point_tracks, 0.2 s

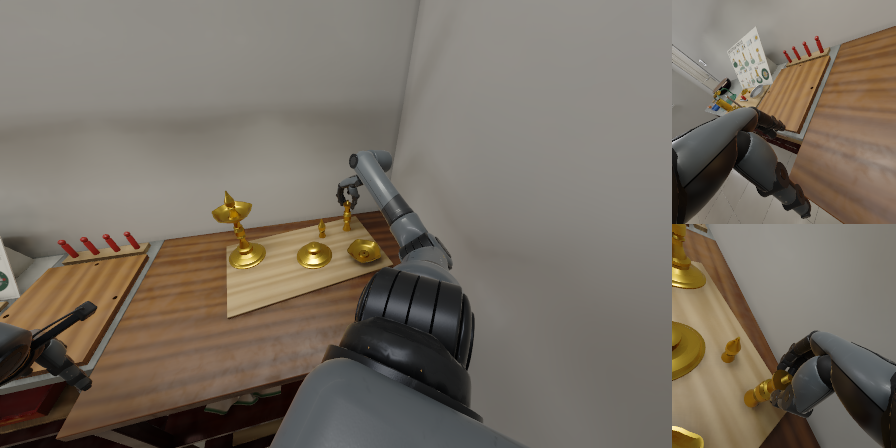R 46 -79 876, 1 80 61, -73 -41 54, 28, tips 17 25 123, 26 69 125, 6 69 124, -13 42 57. L -496 263 412, 0 79 61, 91 26 -33, 96, tips 17 13 122, 29 -106 123, 6 -107 125, -18 -107 121. Base. Head -65 38. Camera 619, 0 -79 -61
0: (347.7, 174.4, 0.803)
1: (351.5, 205.1, 0.863)
2: (342.2, 200.7, 0.889)
3: (0.017, 0.025, 0.123)
4: (0.026, 0.069, 0.125)
5: (0.006, 0.069, 0.124)
6: (-0.013, 0.042, 0.057)
10: (6.5, 334.6, 0.338)
11: (81.8, 382.0, 0.392)
12: (49.9, 352.1, 0.431)
13: (0.017, 0.013, 0.122)
14: (0.029, -0.106, 0.123)
15: (0.006, -0.107, 0.125)
16: (-0.018, -0.107, 0.121)
base: (0.000, 0.000, 0.000)
head: (-1.135, 0.658)

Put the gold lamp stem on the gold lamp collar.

0: (347.9, 163.4, 0.776)
1: (350.1, 195.0, 0.841)
2: (343.4, 192.2, 0.858)
3: (0.020, 0.053, 0.113)
4: (0.025, 0.055, 0.120)
5: (0.006, 0.055, 0.119)
6: (-0.013, 0.042, 0.056)
10: (5.0, 335.2, 0.337)
11: (80.9, 382.6, 0.391)
12: (49.0, 352.5, 0.430)
